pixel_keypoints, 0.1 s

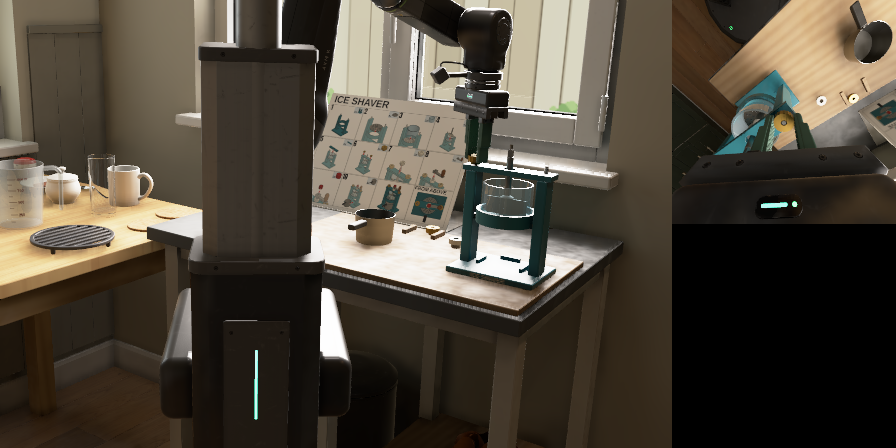R 260 -129 1515, -4 96 27, -39 -26 88, 27. Base. Camera 505, 3 -96 -27

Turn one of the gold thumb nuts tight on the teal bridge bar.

R644297500647400495630390505 B500500500
